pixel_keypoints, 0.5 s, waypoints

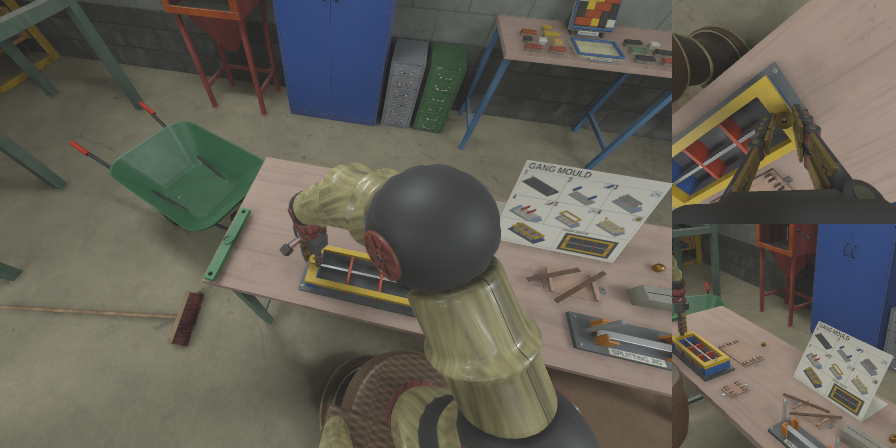R -71 111 851, 0 53 85, -70 -60 38, 27. Base. Camera 875, 0 -53 -85

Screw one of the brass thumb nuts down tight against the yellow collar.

R475523499475557499480542500 B500500500
